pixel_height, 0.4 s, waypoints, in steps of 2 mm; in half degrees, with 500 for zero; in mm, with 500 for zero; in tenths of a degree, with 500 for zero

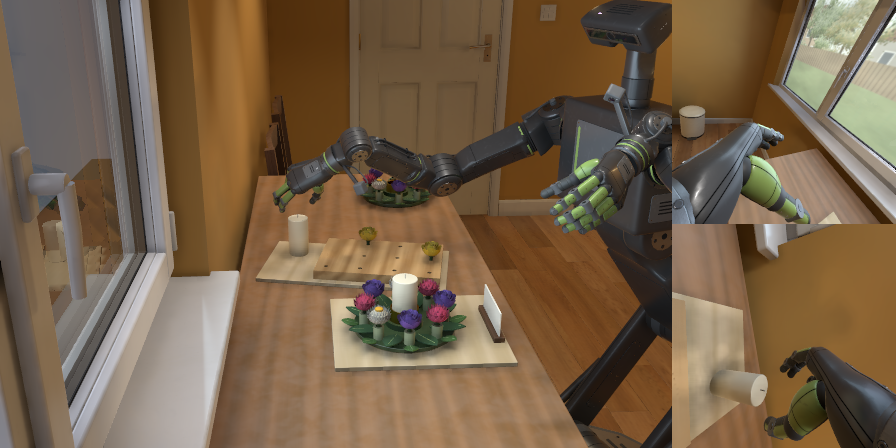R -100 599 1701, -27 77 58, -91 1 -42, 66, tips 15 6 124, 24 87 125, 6 87 125, -10 40 66, -21 39 59. L 344 397 1118, -84 53 7, 12 6 99, 96, tips 15 12 123, 21 -106 124, 4 -106 125, -13 -107 122, -28 -104 102. Base. Camera 1585, 0 36 93, 100 1 0

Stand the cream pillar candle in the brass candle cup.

R297222466500499500501t500499500i500501500m500501500r500500500l500500500 L552201594500500500500 B500500500
